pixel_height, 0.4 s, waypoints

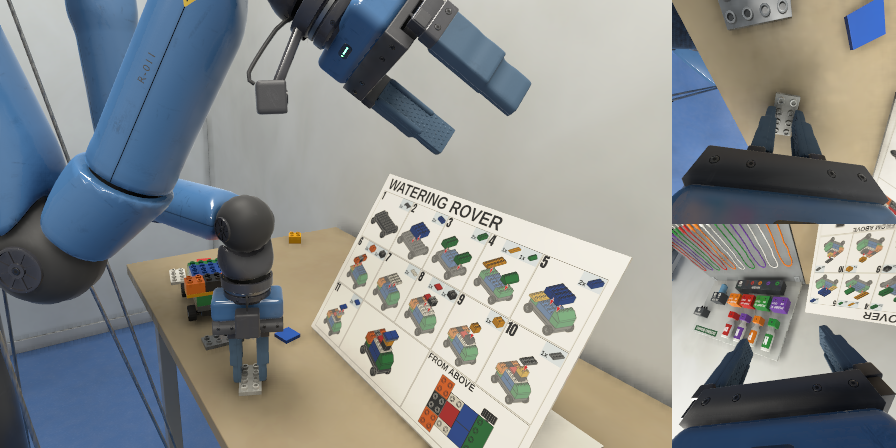R 107 39 400, 81 58 -3, -27 44 86, 94. L -112 429 603, 0 100 0, 99 0 15, 25. Base. Camera 449, 1 32 95, 100 -3 0

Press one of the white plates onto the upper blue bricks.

R467114410 L237299098500492500475 B500500500
